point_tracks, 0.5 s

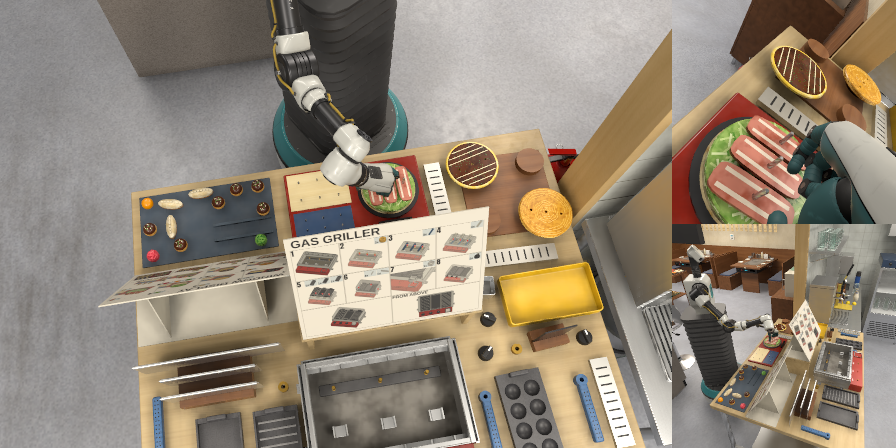R 106 -102 1603, 0 33 94, 98 -20 7, 22, tips 17 21 106, 17 73 108, 6 44 74, -10 41 64, -21 39 58. Base. Camera 1538, -2 -37 -93
0: (378.0, 165.8, 1.490)
1: (367.1, 186.1, 1.601)
2: (382.5, 183.0, 1.605)
3: (0.017, 0.021, 0.106)
4: (0.017, 0.073, 0.108)
5: (0.006, 0.044, 0.074)
6: (-0.010, 0.041, 0.064)
7: (-0.021, 0.039, 0.058)
base: (0.000, 0.000, 0.000)

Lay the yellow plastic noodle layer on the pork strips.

0: (376.9, 158.3, 1.489)
1: (366.0, 178.9, 1.601)
2: (381.5, 175.9, 1.605)
3: (0.017, 0.021, 0.107)
4: (0.016, 0.073, 0.108)
6: (-0.010, 0.041, 0.065)
7: (-0.021, 0.039, 0.059)
